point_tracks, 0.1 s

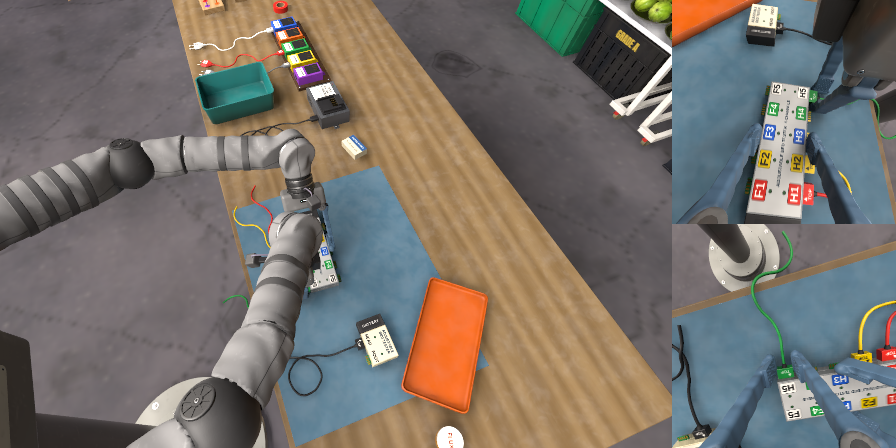R -85 152 902, -5 52 85, -24 -83 50, 23. L -54 60 943, 17 88 44, -96 24 -11, 69. Camera 871, -2 -51 -86
0: (297.7, 264.8, 0.800)
1: (301.1, 294.5, 0.891)
2: (297.7, 278.3, 0.912)
10: (303.6, 203.7, 0.890)
11: (296.0, 251.4, 0.938)
12: (330.5, 242.7, 0.948)

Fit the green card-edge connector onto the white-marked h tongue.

0: (299.0, 264.5, 0.800)
1: (303.0, 297.2, 0.887)
2: (298.3, 275.1, 0.916)
10: (303.7, 204.0, 0.890)
11: (293.3, 252.3, 0.937)
12: (332.9, 242.4, 0.949)
